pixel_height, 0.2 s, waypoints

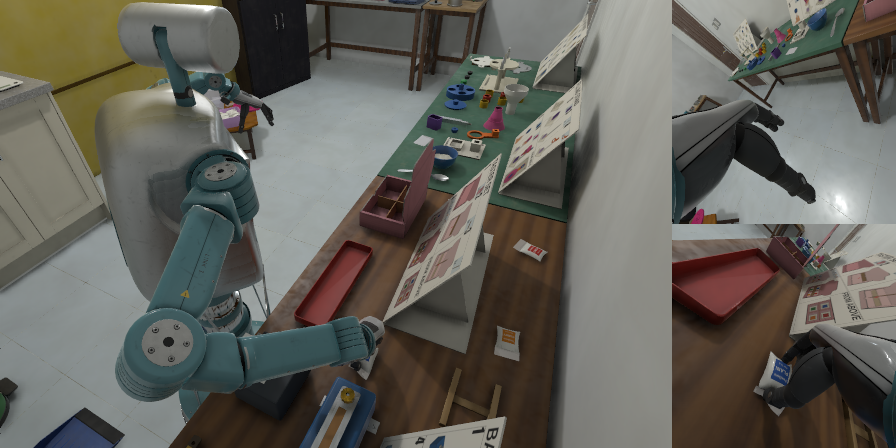R 45 756 453, 0 100 0, 56 0 83, 27, tips 15 14 124, 16 69 125, 7 44 71. L -306 633 1297, 0 100 0, -87 0 -50, 96, tips 15 12 123, 21 -106 124, 4 -106 125. Base. Camera 772, -2 65 76, 100 2 0

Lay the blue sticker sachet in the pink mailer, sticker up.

R365350027500500500485t500503500i500497499m500500501
